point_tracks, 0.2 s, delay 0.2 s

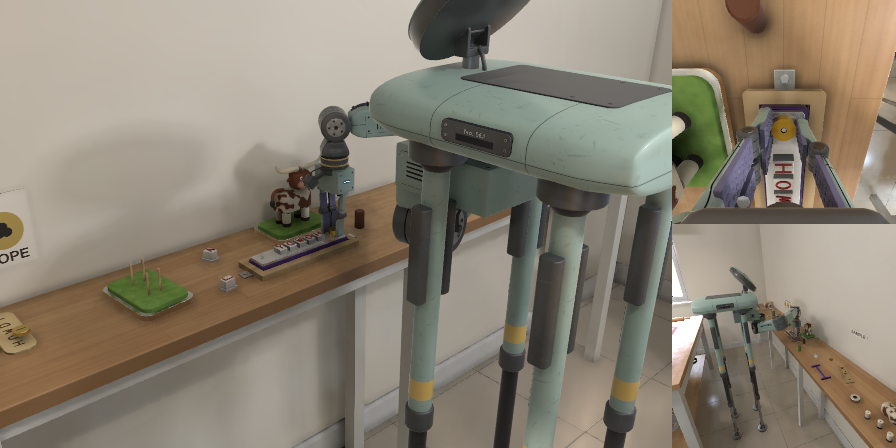R -3 4 1628, 0 92 39, 65 30 -70, 25. Base. Camera 1554, 0 -92 -40
0: (333.5, 176.3, 1.581)
1: (327.5, 221.7, 1.644)
2: (339.8, 227.4, 1.612)
base: (0.000, 0.000, 0.000)

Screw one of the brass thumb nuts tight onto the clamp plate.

0: (333.2, 176.2, 1.582)
1: (329.0, 221.9, 1.643)
2: (337.7, 227.1, 1.614)
